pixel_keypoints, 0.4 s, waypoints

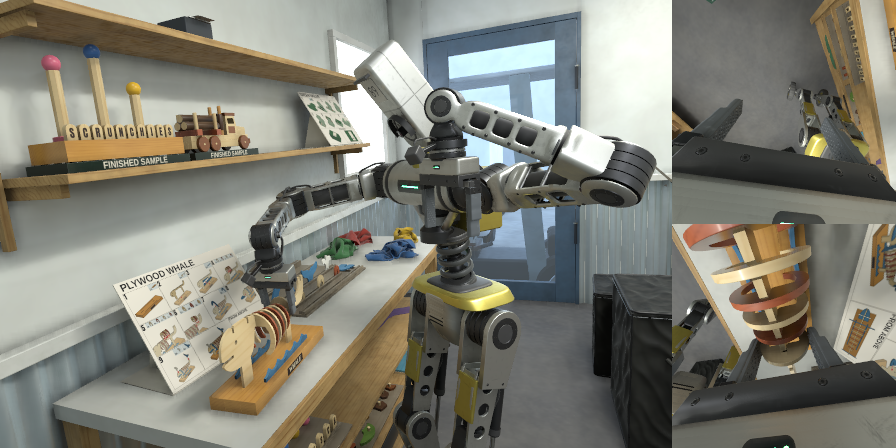R -148 223 1184, 15 92 36, -94 2 34, 62. L 207 2 810, 9 98 18, -41 -13 90, 110. Base. Camera 553, -9 -98 -18

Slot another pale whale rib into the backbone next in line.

R435573503457633504432631501 B500500500
